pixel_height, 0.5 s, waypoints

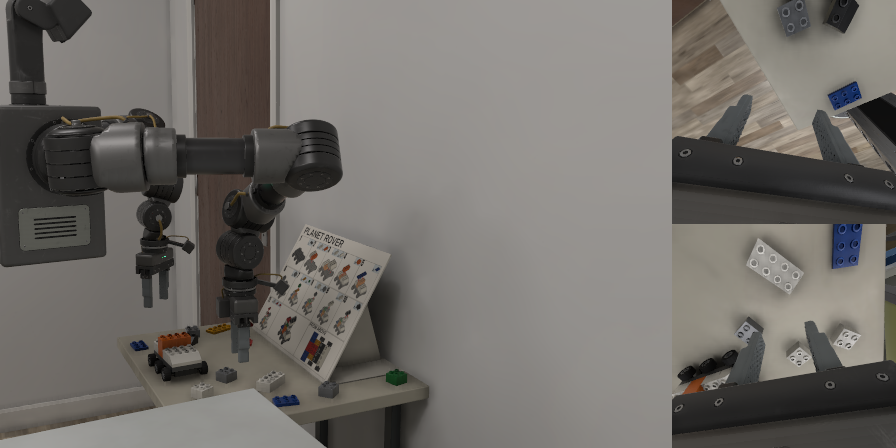R -186 490 1383, -1 100 0, 36 0 -93, 48. L -440 479 1732, 0 100 0, -23 0 -97, 71. Base. Camera 571, 0 16 99, 100 -1 0

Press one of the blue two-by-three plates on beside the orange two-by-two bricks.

R275382042500509499500 L155297092 B500500500
